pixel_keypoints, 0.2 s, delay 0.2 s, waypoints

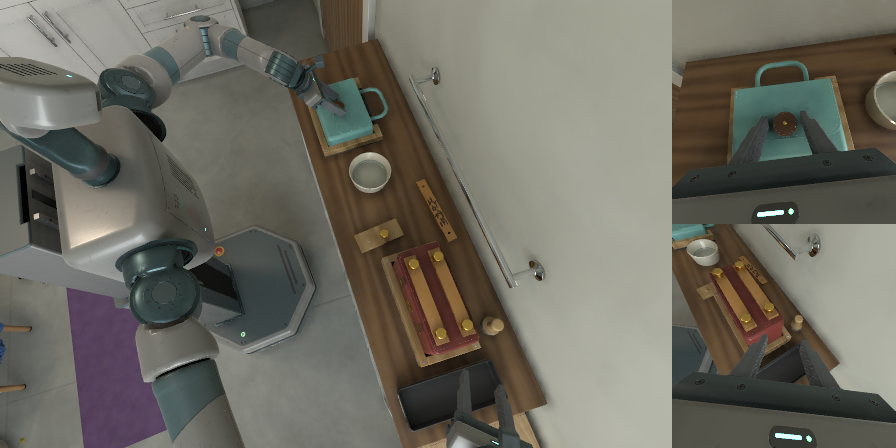R 297 329 699, 30 -30 91, 92 35 -19, 60. L 6 -397 1135, 59 9 80, 32 88 -34, 60. Base. Camera 1015, -6 -34 -94

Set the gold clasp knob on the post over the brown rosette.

R650814500 L478295485505332486497304486 B500500500
